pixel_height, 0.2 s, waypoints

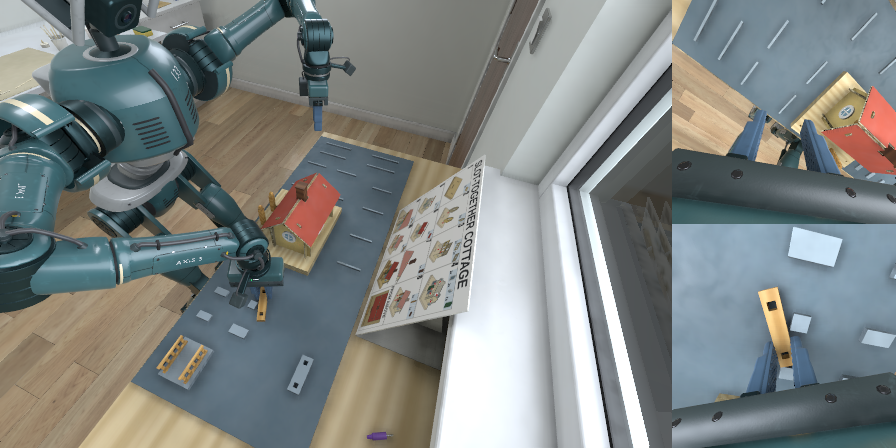R -140 657 335, 1 100 0, -100 1 -5, 17. L -29 448 751, 1 100 -1, 11 -2 -99, 42. Base. Camera 679, 4 76 65, 100 -5 0

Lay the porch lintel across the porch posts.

R262292023500500500492 L316120231 B500500500
